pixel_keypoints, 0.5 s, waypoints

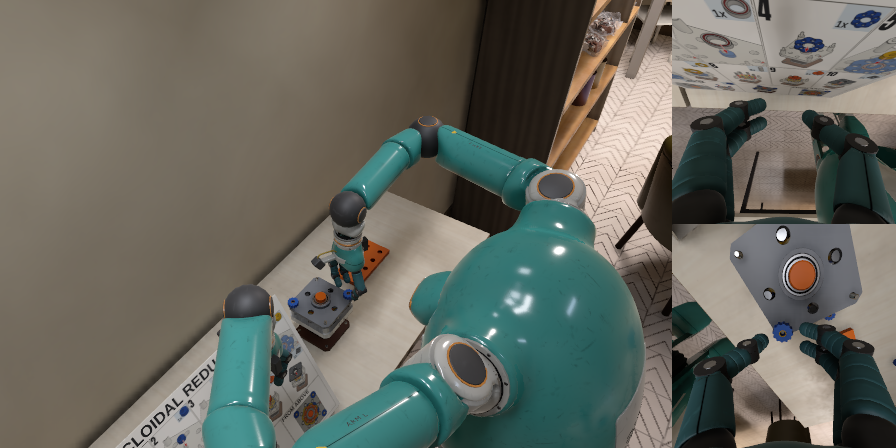R 29 142 1222, 3 73 68, -50 -58 64, 34, tips 0 -26 146, 12 25 147, -12 25 147. L -120 294 951, 3 73 69, 58 -57 58, 39, tips 0 29 145, 12 -27 147, -12 -27 147. Base. Camera 1082, -2 -73 -69

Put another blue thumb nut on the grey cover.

R508489558517551560501539548t500500500i500500500m500501500 L422690500443727502419769498t500500500i500500500m500501500 B500500500
